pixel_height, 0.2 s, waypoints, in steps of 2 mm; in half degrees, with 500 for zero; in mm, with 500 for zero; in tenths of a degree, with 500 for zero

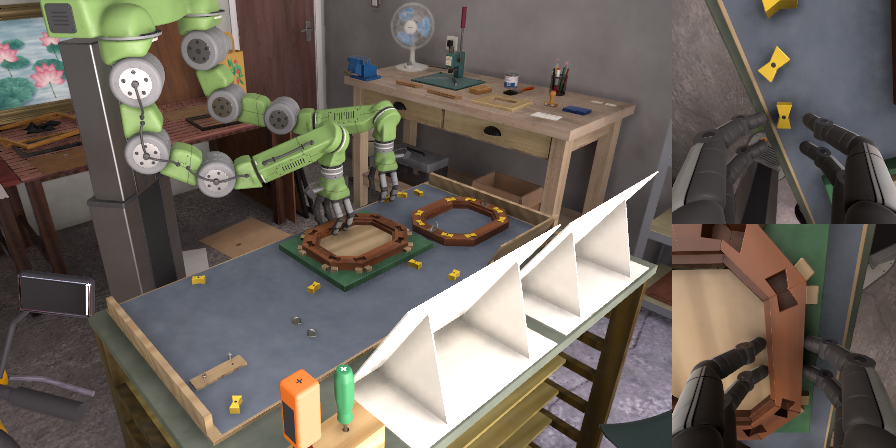R -20 706 1351, 0 100 -1, -66 1 75, 40, tips 18 -27 146, 18 29 147, -18 29 146, -18 -27 146. L 135 717 1574, 0 100 0, 33 0 -94, 39, tips 18 28 146, 18 -27 146, -18 -27 146, -18 27 146. Base. Camera 1633, -1 46 89, 100 2 0

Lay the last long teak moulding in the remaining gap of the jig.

R332224463500501500509t500495500i500505500m500505500r500493500 L382194456500499501501t500500501i500499501m500499501r500501501 B500500500
